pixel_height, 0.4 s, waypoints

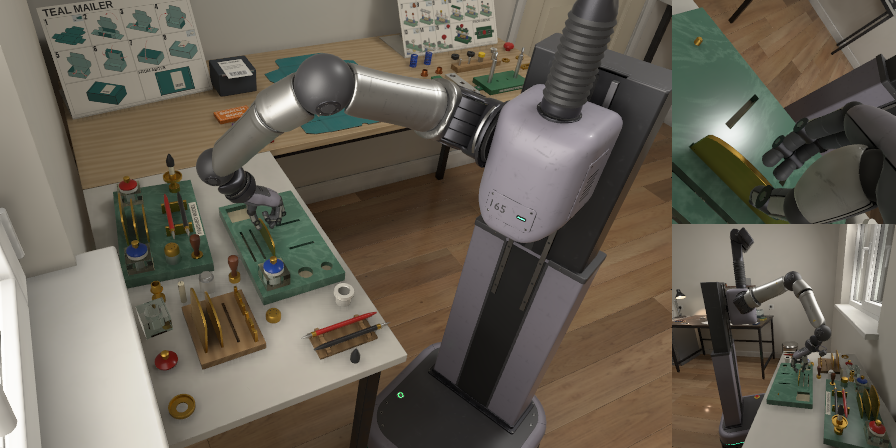R -106 779 897, 0 100 -1, 90 1 44, 14, tips 12 26 105, 20 53 105, 6 52 105, -8 34 55. Base. Camera 854, 4 65 76, 100 -6 0

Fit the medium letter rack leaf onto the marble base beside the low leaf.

R248237105498501504501t500499500i500500500m500501500r500500500 B500500500
